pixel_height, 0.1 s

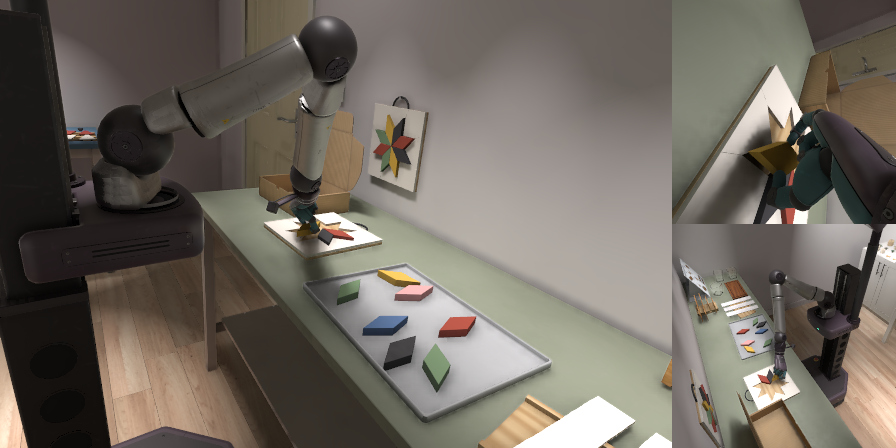R -41 425 1085, 40 88 25, -52 -1 86, 23, tips 17 21 107, 17 72 107, 6 45 62, -10 43 56, -22 42 50. Base. Camera 465, 3 35 94, 100 -8 0

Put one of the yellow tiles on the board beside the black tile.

R309228038499499500485t501512497i501489496m500500500r500500500l501500500
